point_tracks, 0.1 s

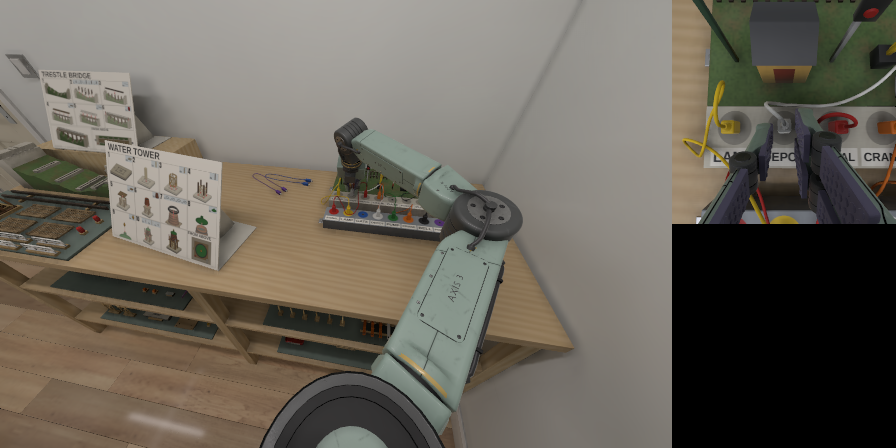R 57 -131 799, 7 38 92, 99 12 -12, 18. Base. Camera 534, 0 -73 -68
0: (350.8, 165.6, 0.688)
1: (345.7, 185.7, 0.801)
2: (356.2, 186.8, 0.797)
base: (0.000, 0.000, 0.000)

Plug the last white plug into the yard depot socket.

0: (350.7, 164.6, 0.688)
1: (345.7, 185.2, 0.800)
2: (356.3, 186.2, 0.796)
